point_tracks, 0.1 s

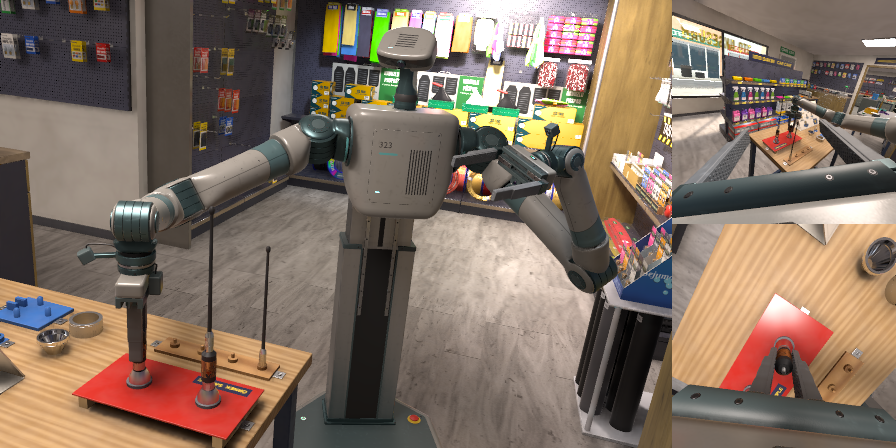R -378 240 1097, -9 95 30, -12 -31 94, 26. L 300 -100 1226, -89 18 -42, -44 -58 69, 128. Base. Camera 695, 8 -95 -30
0: (135.8, 291.4, 1.060)
1: (134.4, 355.1, 1.075)
2: (139.3, 342.6, 1.118)
10: (518.2, 168.3, 1.276)
11: (455.4, 159.0, 1.276)
12: (497.9, 195.1, 1.175)
base: (0.000, 0.000, 0.000)

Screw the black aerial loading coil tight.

0: (136.9, 291.3, 1.062)
1: (134.1, 350.7, 1.090)
2: (142.1, 346.3, 1.107)
10: (518.4, 168.4, 1.277)
11: (455.6, 159.0, 1.277)
12: (498.1, 195.0, 1.175)
